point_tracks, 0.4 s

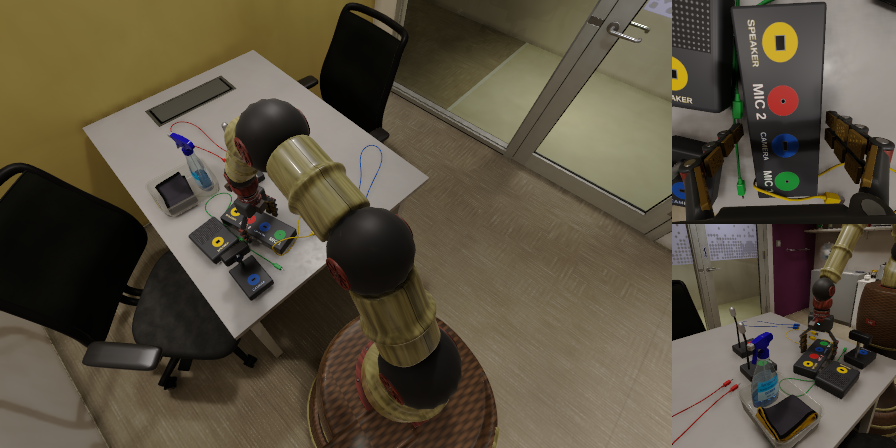R -259 8 1101, 0 53 85, 50 -73 46, 118. Base. Head -31 58. Camera 971, 0 -53 -85
0: (252.0, 205.2, 0.999)
1: (247.2, 240.4, 1.069)
2: (271.6, 210.9, 1.132)
base: (0.000, 0.000, 0.000)
head: (-0.549, 1.013)

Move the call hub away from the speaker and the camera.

0: (252.0, 205.0, 0.999)
1: (250.1, 236.7, 1.077)
2: (268.8, 214.0, 1.125)
